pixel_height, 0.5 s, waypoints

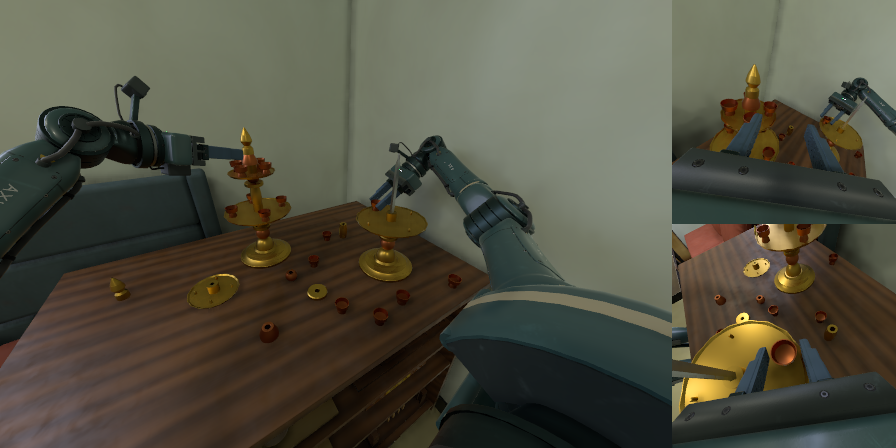R 122 260 613, -72 68 -15, -20 0 98, 44. L -229 93 478, 52 24 82, 85 -2 -53, 60. Base. Head -39 29. Camera 440, 0 48 88, 100 0 0

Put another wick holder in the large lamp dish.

R386172267501519493500 L224152348 B500500500 E499500
